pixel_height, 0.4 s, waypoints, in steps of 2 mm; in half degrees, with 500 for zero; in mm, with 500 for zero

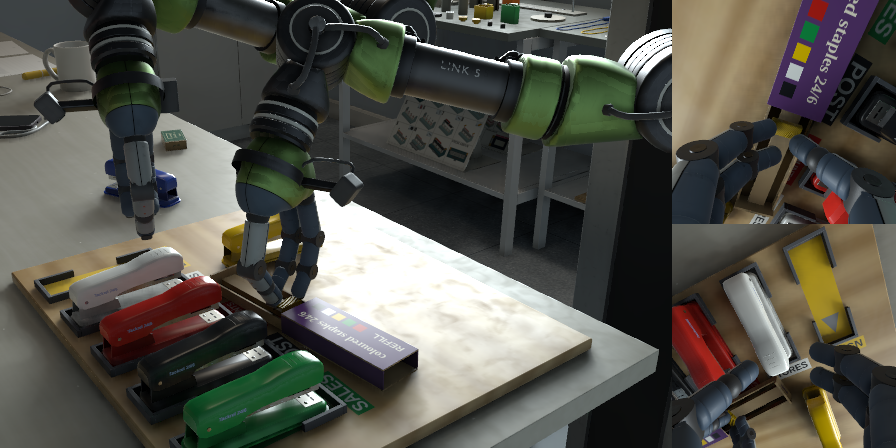R -198 305 729, 0 100 0, -30 0 95, 42, tips 0 -30 145, 12 29 146, -12 29 147. L -57 365 680, 0 100 0, -52 0 -86, 8, tips 0 13 145, 12 -15 147, -12 -9 145. Camera 1160, 0 40 92, 100 1 0

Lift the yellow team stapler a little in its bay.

R141211427500500500501t500500500i500500500m500500500 L272282397500506501498t500499499i500504498m500498501
